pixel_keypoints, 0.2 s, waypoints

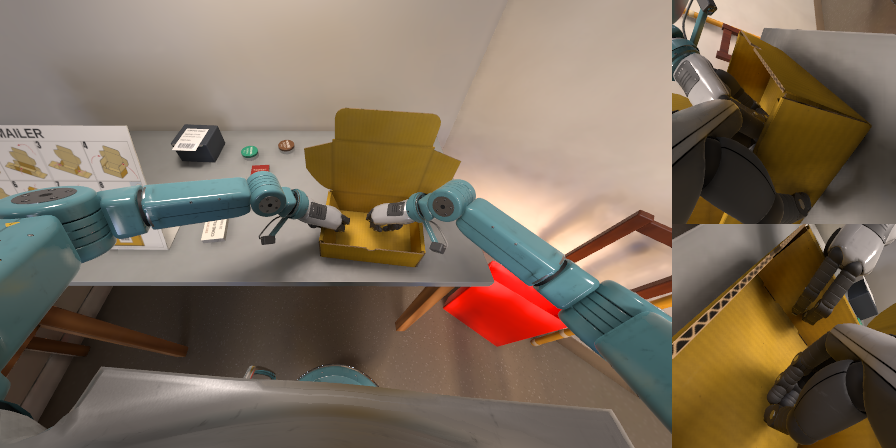R 127 11 650, 5 33 94, -97 -21 12, 2, tips 14 38 123, 20 53 123, 4 59 125. L -16 6 637, 9 21 97, -99 -9 11, 23, tips 15 -27 123, 21 -65 124, 4 -65 124. Base. Head 4 55. Camera 555, 0 -57 -82

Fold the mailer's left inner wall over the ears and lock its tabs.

R552488527551513520540510522t502498501i501505502m500500500 L485490508487502507497503509t503485497i500508499m500502500 B500500500
